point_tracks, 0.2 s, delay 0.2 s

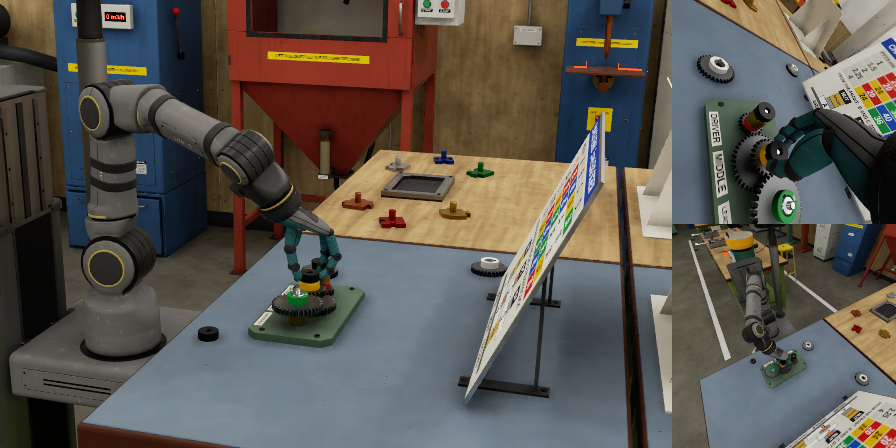R -41 74 1434, -4 96 28, 92 -8 37, 23, tips 12 21 104, 20 57 106, 6 57 104. Base. Camera 558, 1 -96 -29
0: (310.7, 195.6, 1.400)
1: (295.1, 272.8, 1.426)
2: (321.5, 270.1, 1.442)
3: (0.012, 0.021, 0.104)
4: (0.020, 0.057, 0.106)
5: (0.006, 0.057, 0.104)
base: (0.000, 0.000, 0.000)

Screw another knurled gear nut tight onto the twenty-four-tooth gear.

0: (309.9, 195.8, 1.400)
1: (301.5, 269.5, 1.443)
2: (315.4, 273.6, 1.427)
3: (0.016, 0.039, 0.099)
4: (0.019, 0.047, 0.102)
5: (0.005, 0.051, 0.103)
